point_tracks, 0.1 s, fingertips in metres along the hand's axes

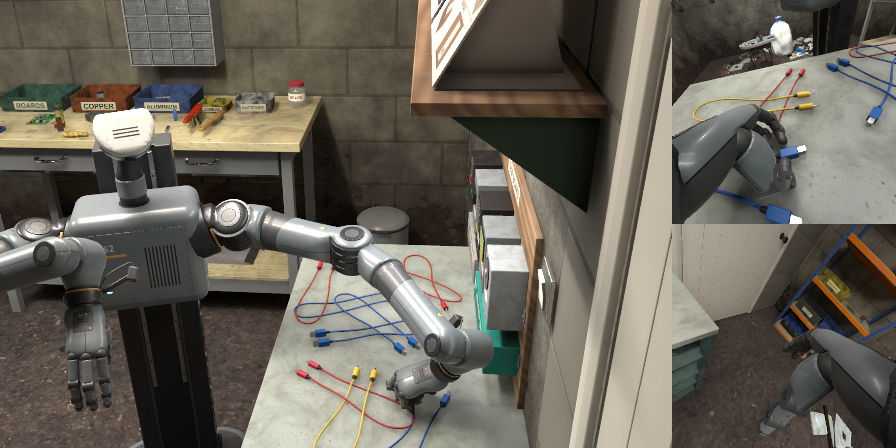R -417 279 1258, 3 89 45, 19 43 -88, 96, tips 17 -13 122, 29 106 123, 6 107 125, -18 107 121. L 164 361 1490, 8 63 77, 99 -15 1, 10, tips 18 -28 108, 26 -65 109, 6 -44 75, -13 -40 67. Base. Camera 1002, -3 -89 -45
0: (89.7, 322.9, 1.204)
1: (105.1, 359.0, 1.309)
2: (98.7, 399.8, 1.207)
3 thumb: (0.017, -0.013, 0.122)
4 index: (0.029, 0.106, 0.123)
5 middle: (0.006, 0.107, 0.125)
6 ring: (-0.018, 0.107, 0.121)
10: (412.4, 366.3, 1.398)
11: (419.2, 392.0, 1.490)
12: (405.5, 394.1, 1.490)
13 thumb: (0.018, -0.028, 0.108)
14 index: (0.026, -0.065, 0.109)
15 middle: (0.006, -0.044, 0.075)
16 ring: (-0.013, -0.040, 0.067)
base: (0.000, 0.000, 0.000)

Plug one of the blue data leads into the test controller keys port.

0: (89.7, 323.0, 1.204)
1: (105.1, 359.1, 1.309)
2: (98.7, 399.9, 1.207)
10: (412.4, 368.1, 1.400)
11: (419.3, 393.8, 1.492)
12: (405.6, 395.9, 1.492)
14 index: (0.025, -0.065, 0.109)
15 middle: (0.006, -0.044, 0.076)
16 ring: (-0.013, -0.040, 0.068)
